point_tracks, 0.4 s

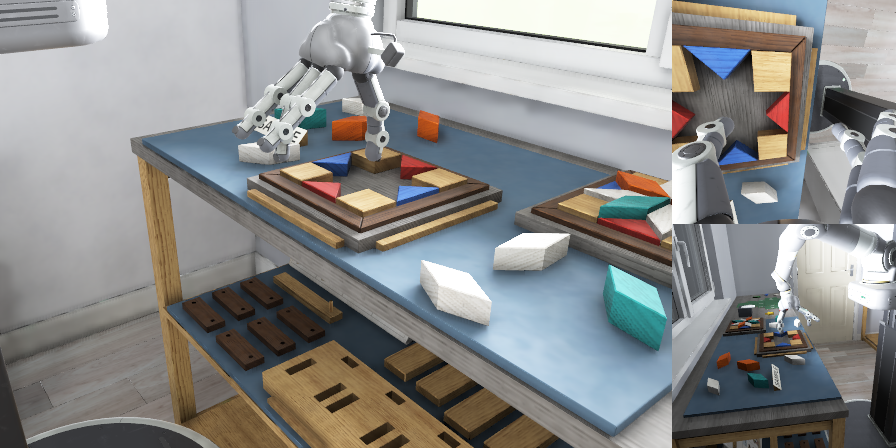R -8 -109 875, -15 94 30, -79 6 -61, 137, tips 0 -81 177, 30 122 159, 0 78 179, -30 125 157. Base. Camera 375, 0 -91 -42
0: (343.1, 57.1, 0.839)
1: (371.9, 145.4, 0.922)
2: (282.2, 144.0, 0.827)
3: (0.000, -0.081, 0.177)
4: (0.030, 0.122, 0.159)
5: (0.000, 0.078, 0.179)
6: (-0.030, 0.125, 0.157)
base: (0.000, 0.000, 0.000)

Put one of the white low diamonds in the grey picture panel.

0: (363.4, 49.6, 0.814)
1: (383.2, 138.9, 0.895)
2: (315.7, 142.1, 0.807)
3: (0.000, -0.070, 0.176)
4: (0.030, 0.124, 0.157)
5: (0.000, 0.060, 0.178)
